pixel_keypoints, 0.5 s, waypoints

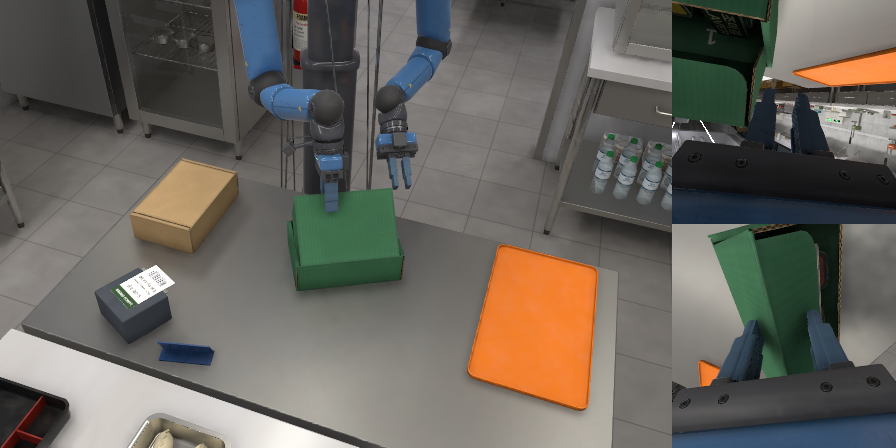R -15 -52 1494, 2 91 42, -18 -41 89, 48. L 159 -99 1567, 10 96 -27, 99 -7 12, 20. Base. Camera 1111, 3 -75 -66

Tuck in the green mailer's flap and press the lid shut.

R487400542493478523489472522 L559363461562437467550436471 B500500500
